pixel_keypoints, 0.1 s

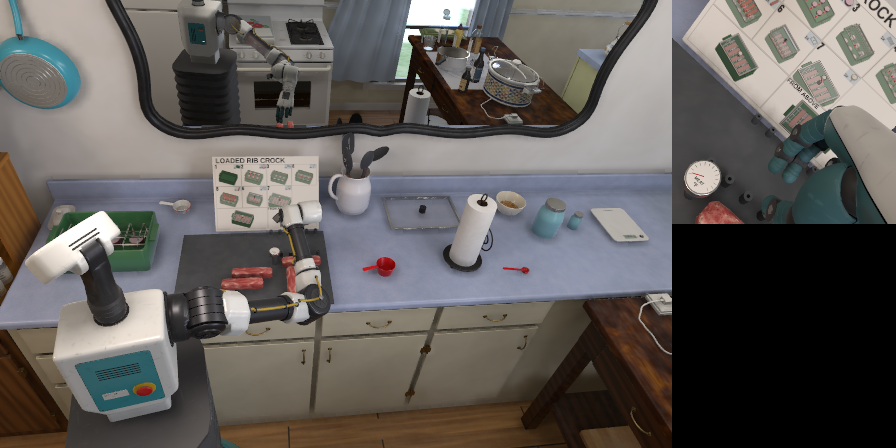R -167 32 1676, -17 72 68, -36 -68 64, 18, tips 15 30 125, 24 63 125, 6 63 125, -10 40 66, -22 39 60. Base. Camera 1312, 7 -74 -66

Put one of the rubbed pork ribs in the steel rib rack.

R471478506467524498464506509t500488500i500512500m500512500l500500500 B500500500
